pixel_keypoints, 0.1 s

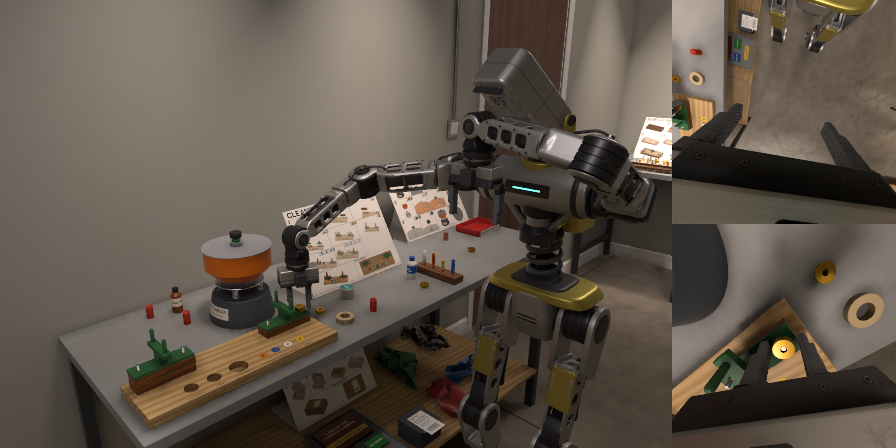R -104 235 1538, 3 95 31, 96 -12 26, 39. L 327 -24 1267, 3 95 31, 66 22 -71, 110. Base. Camera 773, -3 -95 -31

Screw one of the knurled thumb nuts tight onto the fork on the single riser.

R461563500460621503466620497 B500500500
